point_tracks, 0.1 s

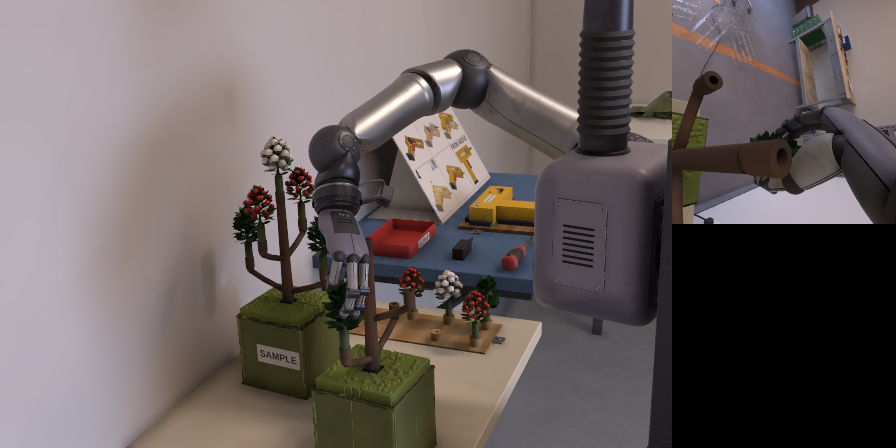R 9 99 1075, -16 96 24, 29 28 -92, 45, tips 13 10 105, 20 68 105, 5 68 105, -8 34 54. Base. Camera 705, -6 -95 -31
0: (358.1, 210.4, 1.046)
1: (335.1, 291.0, 1.104)
2: (350.1, 309.4, 1.045)
3: (0.013, 0.010, 0.105)
4: (0.020, 0.068, 0.105)
5: (0.005, 0.068, 0.105)
6: (-0.008, 0.034, 0.054)
base: (0.000, 0.000, 0.000)

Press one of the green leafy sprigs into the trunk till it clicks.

0: (358.1, 206.9, 1.044)
1: (337.0, 290.2, 1.095)
2: (347.9, 303.6, 1.051)
3: (0.014, 0.027, 0.102)
4: (0.019, 0.060, 0.104)
5: (0.005, 0.059, 0.103)
6: (-0.008, 0.034, 0.053)
